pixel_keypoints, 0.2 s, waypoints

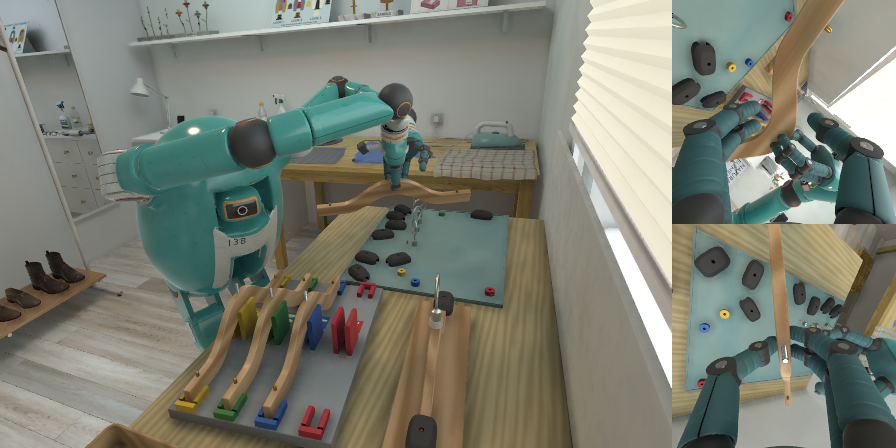R 142 -105 1013, 9 62 78, -4 -78 62, 7, tips 0 -13 144, 12 11 146, -12 11 147. L 207 -130 1078, 1 79 -61, 47 -54 -70, 52, tips 0 35 146, 12 -34 147, -12 -34 146. Base. Camera 563, -7 -91 -40

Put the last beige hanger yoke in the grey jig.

R556382486554443489553434485t500534476i500470482m500470483 L570372511585402509567430514t500501500i500499500m500500500 B500500500
